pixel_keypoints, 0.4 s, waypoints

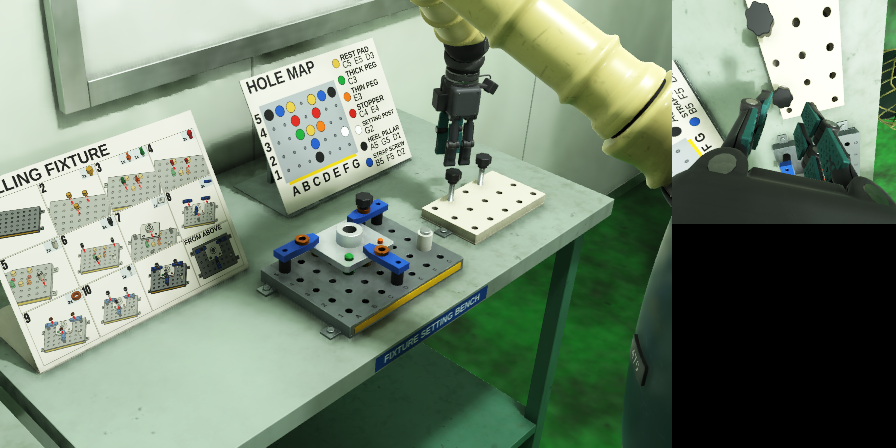R 230 -144 1717, -4 85 53, 22 52 -82, 41. Camera 913, 3 -85 -53

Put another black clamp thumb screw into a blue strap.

R625321511613392510624413511
